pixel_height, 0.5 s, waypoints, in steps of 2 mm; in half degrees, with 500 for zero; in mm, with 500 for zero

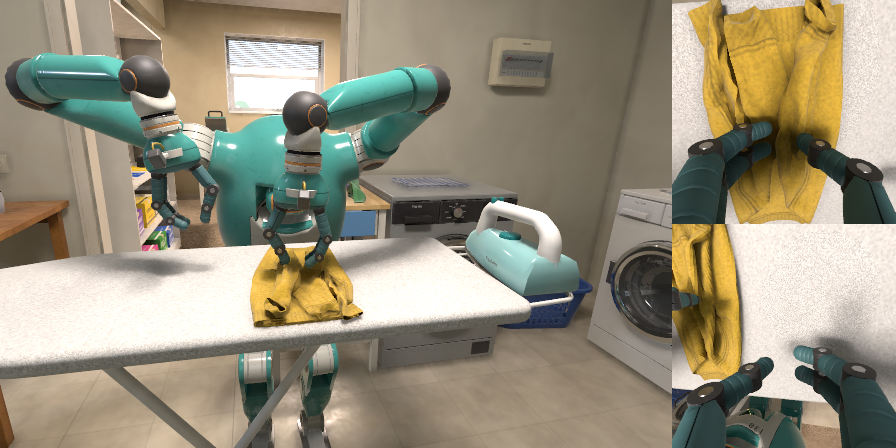R -250 180 647, 23 97 4, -96 23 -16, 20, tips 0 -19 145, 12 18 146, -12 18 146. L -61 234 604, -6 100 0, -99 -6 -8, 24, tips 0 21 145, 12 -20 146, -12 -20 146. Camera 1165, 1 28 96, 100 -2 0

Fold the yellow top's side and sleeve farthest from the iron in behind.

R192217493500500500501t500499500i500500500m500501500 L297263459500500500501t500500500i500500500m500500500
